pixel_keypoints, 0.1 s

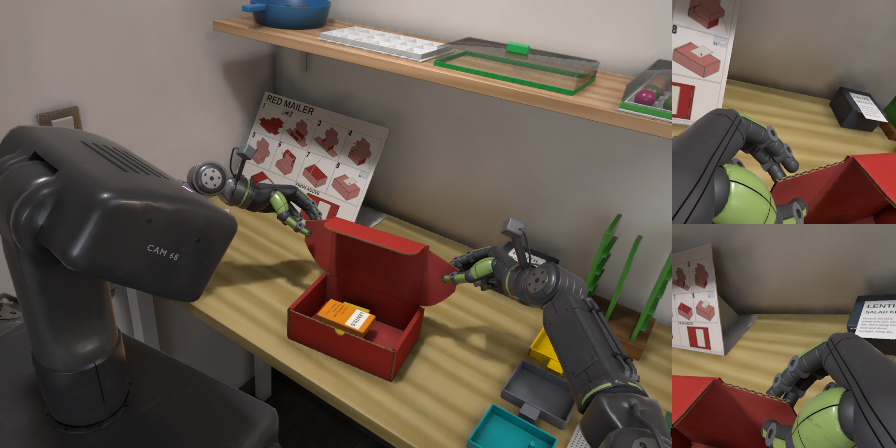R 209 87 961, -75 26 61, 48 -43 77, 14, tips 15 29 124, 24 58 126, 7 58 126, -10 40 66, -22 39 59. L -50 4 1077, 69 72 -4, -47 41 -78, 21, tips 15 -27 124, 23 -64 125, 6 -61 125, -9 -40 66, -21 -39 60. Base. Camera 715, 6 -86 -50

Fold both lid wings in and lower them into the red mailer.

R677550502611577506616567498t500505500i500493499m500494499r500500500l501500500 L434440499471508502479499497t500496500i500504500m500505500r500500500l500500500 B500500500
